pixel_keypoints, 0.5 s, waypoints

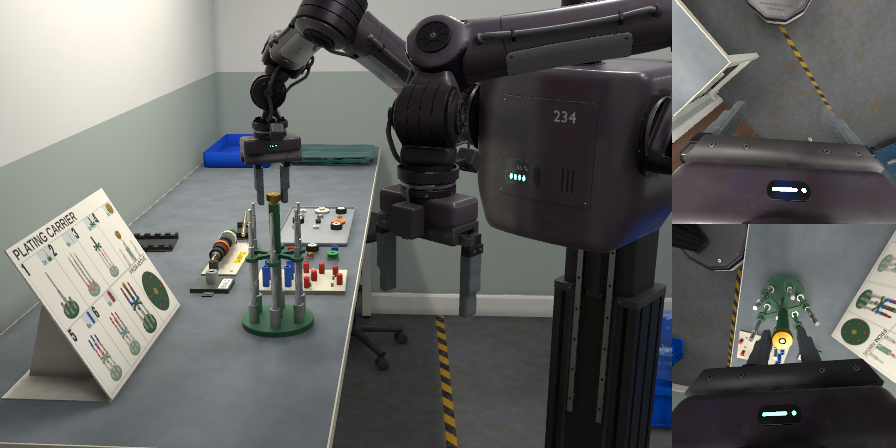R -124 -52 1578, 1 96 29, -95 10 -30, 37. L 106 80 948, 2 96 28, 70 19 -69, 110. Base. Camera 659, -1 -96 -28

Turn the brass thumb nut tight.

R434369500442458497432460503 L591453500633621500548580500
